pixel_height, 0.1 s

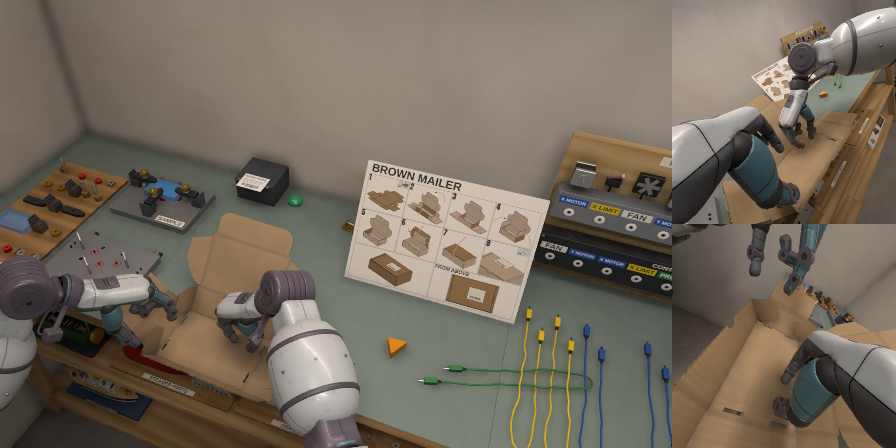R -176 987 690, 0 100 0, -84 0 54, 12, tips 21 34 152, 24 79 153, 9 54 91. L -337 875 641, 25 97 4, -77 23 -60, 39, tips 21 -17 153, 21 -99 155, 9 -54 93. Base. Camera 1009, 2 68 74, 100 -3 0

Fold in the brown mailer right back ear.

R242344006499500500509t500494501i499508502m500500499 L153328126489485505501t500501500i500500500m500501500 B500500500
